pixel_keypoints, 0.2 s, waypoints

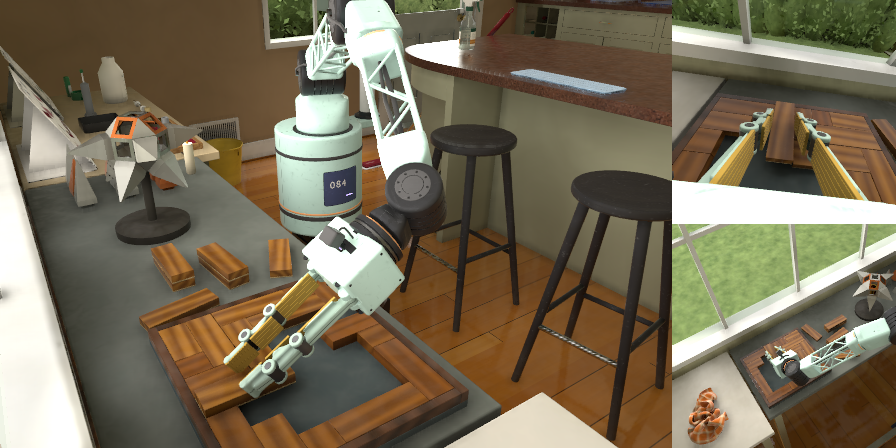R -118 199 774, -70 69 -15, -53 -36 77, 43. Base. Camera 581, -2 -90 -44

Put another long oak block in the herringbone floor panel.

R475625505426739499404695509 B499500500
